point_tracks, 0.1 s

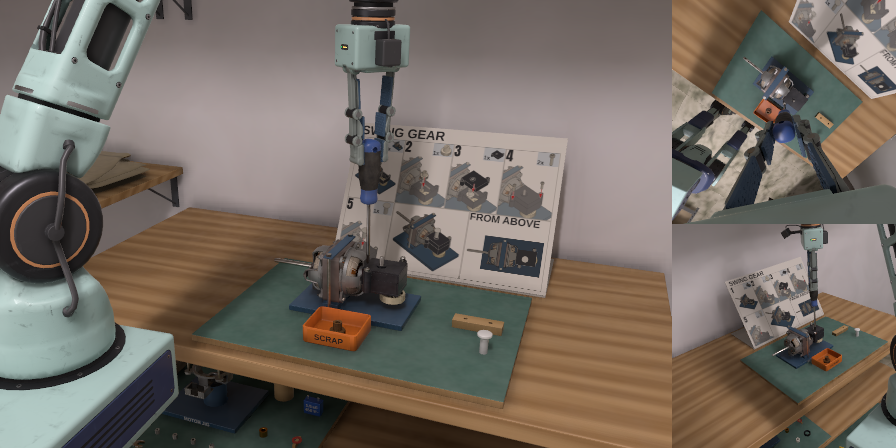R 51 -116 1012, -1 94 34, 85 -17 50, 31. Base. Camera 533, 0 -94 -34
0: (370.6, 67.5, 0.972)
1: (354.4, 149.3, 1.000)
2: (381.8, 145.7, 1.025)
base: (0.000, 0.000, 0.000)

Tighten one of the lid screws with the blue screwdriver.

0: (369.9, 70.3, 0.973)
1: (364.7, 151.4, 1.005)
2: (370.7, 148.9, 1.021)
